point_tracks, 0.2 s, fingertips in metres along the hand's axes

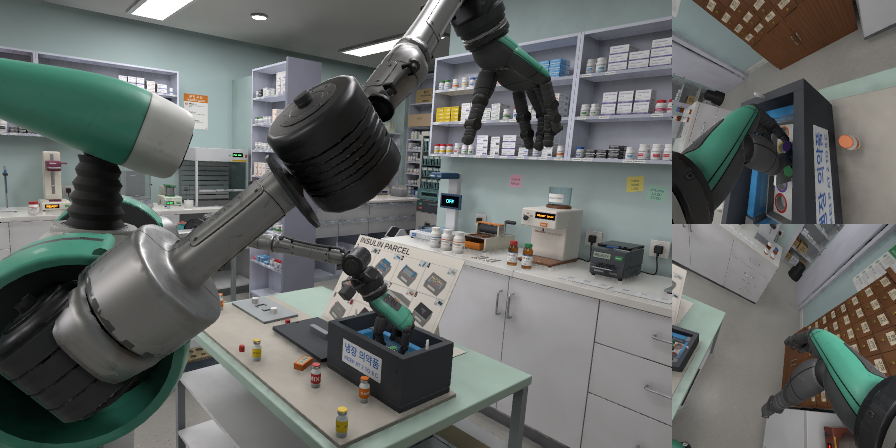R 239 -123 658, -5 99 15, 92 -1 38, 96, tips 15 -12 123, 21 106 124, 4 106 125, -13 107 122, -28 104 102. L 123 288 1014, -6 94 32, -92 -18 35, 6, tips 16 -31 124, 16 -60 126, 7 -45 63, -10 -43 56, -22 -42 51. Base. Camera 523, 4 -99 -15
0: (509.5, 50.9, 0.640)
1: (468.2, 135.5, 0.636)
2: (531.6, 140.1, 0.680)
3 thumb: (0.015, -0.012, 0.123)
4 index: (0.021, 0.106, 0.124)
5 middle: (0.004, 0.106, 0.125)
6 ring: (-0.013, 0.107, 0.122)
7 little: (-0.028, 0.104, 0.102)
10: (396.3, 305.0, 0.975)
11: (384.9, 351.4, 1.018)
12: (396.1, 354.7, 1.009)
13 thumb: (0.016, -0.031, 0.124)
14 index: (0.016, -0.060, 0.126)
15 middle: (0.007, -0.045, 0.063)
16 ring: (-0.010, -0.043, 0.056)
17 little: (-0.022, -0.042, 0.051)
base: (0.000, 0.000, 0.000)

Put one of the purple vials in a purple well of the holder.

0: (509.2, 50.8, 0.641)
1: (468.0, 135.4, 0.636)
2: (531.4, 140.0, 0.680)
10: (394.1, 303.8, 0.986)
11: (385.6, 352.1, 1.021)
12: (394.3, 354.2, 1.014)
13 thumb: (0.016, -0.042, 0.121)
14 index: (0.017, -0.048, 0.122)
16 ring: (-0.010, -0.042, 0.056)
17 little: (-0.021, -0.042, 0.051)
